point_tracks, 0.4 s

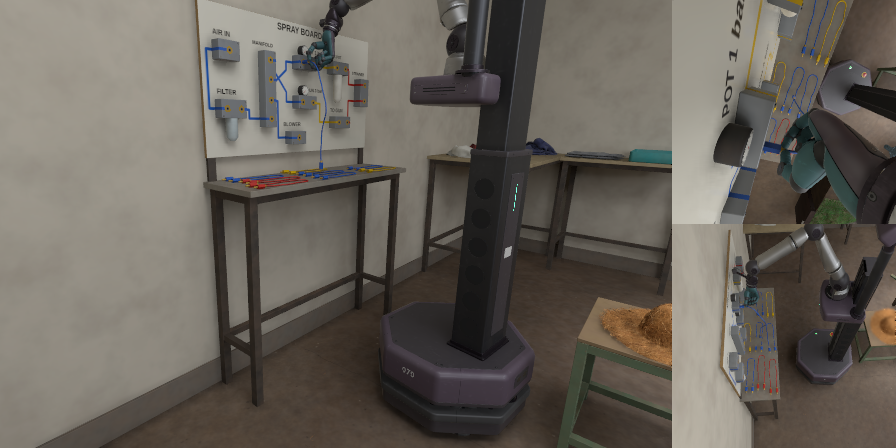R -105 -601 1498, -78 59 -23, 44 77 47, 0, tips 14 37 106, 19 52 108, 6 45 63, -10 43 56, -22 42 51. Base. Camera 996, 2 -97 -25
0: (332.0, 46.9, 1.525)
1: (305.8, 59.9, 1.493)
2: (308.3, 65.0, 1.502)
3: (0.014, 0.037, 0.106)
4: (0.019, 0.052, 0.108)
5: (0.006, 0.045, 0.063)
6: (-0.010, 0.043, 0.056)
7: (-0.022, 0.042, 0.051)
base: (0.000, 0.000, 0.000)

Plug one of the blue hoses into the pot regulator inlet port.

0: (330.5, 46.5, 1.532)
1: (304.2, 59.3, 1.500)
2: (306.7, 64.4, 1.509)
3: (0.021, 0.058, 0.092)
4: (0.024, 0.032, 0.092)
7: (-0.021, 0.041, 0.052)
